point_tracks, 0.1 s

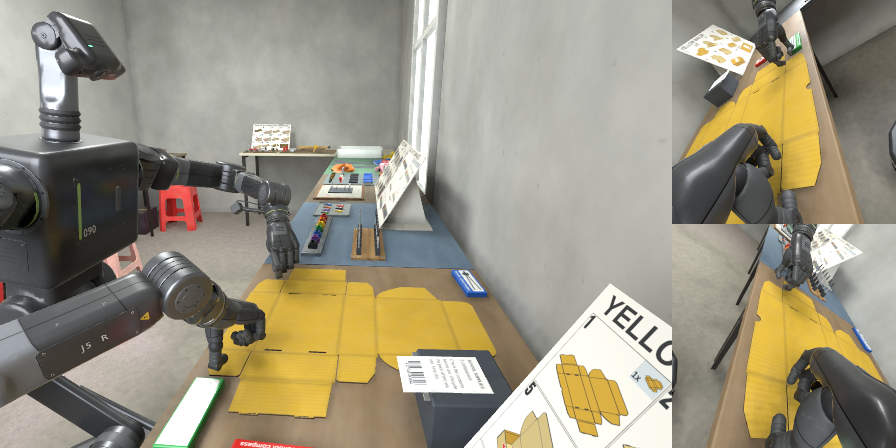R -173 225 679, 4 94 35, 41 -33 85, 24, tips 16 19 106, 16 74 107, 6 44 75, -10 40 66, -21 39 60. L -147 133 993, 2 98 20, -27 -19 95, 25, tips 16 -19 106, 16 -75 107, 6 -44 75, -10 -40 66, -21 -39 60. Base. Camera 421, 0 -96 -28
0: (225.2, 292.6, 0.637)
1: (226.2, 361.5, 0.660)
2: (242.3, 345.6, 0.698)
3: (0.016, 0.019, 0.106)
4: (0.016, 0.074, 0.107)
5: (0.006, 0.044, 0.075)
6: (-0.010, 0.040, 0.066)
7: (-0.021, 0.039, 0.060)
10: (274.3, 229.3, 0.969)
11: (275.7, 273.0, 1.014)
12: (278.0, 278.5, 0.972)
13: (0.016, -0.019, 0.106)
14: (0.016, -0.075, 0.107)
15: (0.006, -0.044, 0.075)
16: (-0.010, -0.040, 0.066)
17: (-0.021, -0.039, 0.060)
base: (0.000, 0.000, 0.000)

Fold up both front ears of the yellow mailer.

0: (225.8, 293.9, 0.639)
1: (226.8, 362.5, 0.662)
2: (242.7, 346.8, 0.699)
5: (0.006, 0.044, 0.074)
6: (-0.010, 0.041, 0.065)
7: (-0.021, 0.039, 0.059)
10: (274.3, 229.2, 0.969)
11: (275.7, 272.9, 1.014)
12: (278.0, 278.5, 0.972)
14: (0.016, -0.074, 0.107)
15: (0.006, -0.044, 0.074)
16: (-0.010, -0.041, 0.066)
17: (-0.020, -0.039, 0.060)
